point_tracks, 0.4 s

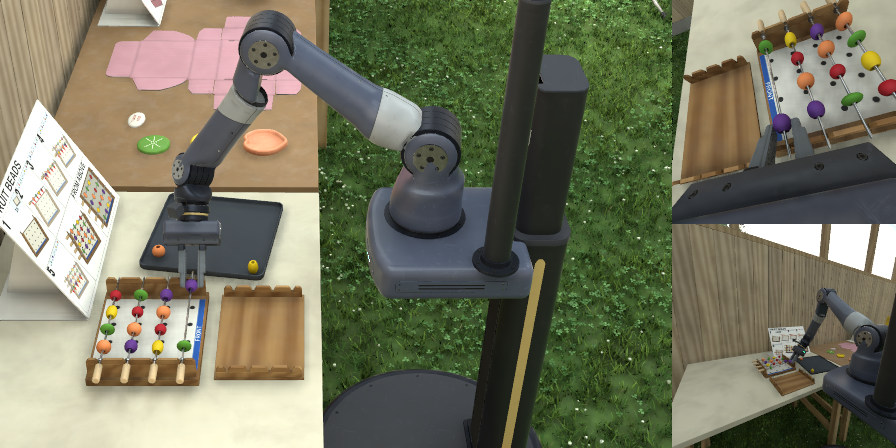R -289 115 2017, 0 100 -8, -100 0 -3, 23. Base. Camera 1376, 2 -80 -60
0: (191.5, 220.8, 2.026)
1: (201.7, 280.6, 2.017)
2: (180.0, 280.5, 2.016)
base: (0.000, 0.000, 0.000)

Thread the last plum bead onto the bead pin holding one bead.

0: (190.2, 244.8, 1.994)
1: (194.1, 305.6, 1.978)
2: (183.8, 305.5, 1.978)
